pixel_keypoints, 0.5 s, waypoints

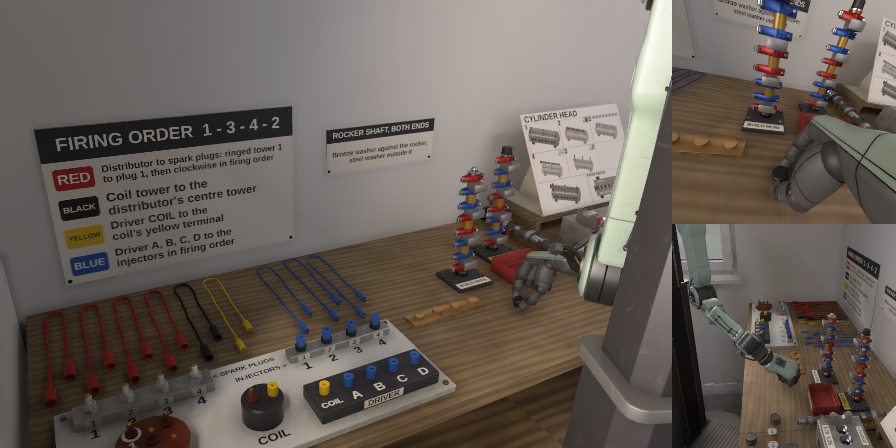R 429 174 1283, -39 85 34, -11 -42 90, 9, tips 20 37 148, 21 76 150, 8 54 76, -14 52 68. Base. Camera 1501, 2 -91 -41

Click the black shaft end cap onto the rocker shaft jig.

R716552506686619499680606504t500498500i500501500m500500501r500499500 B500500500
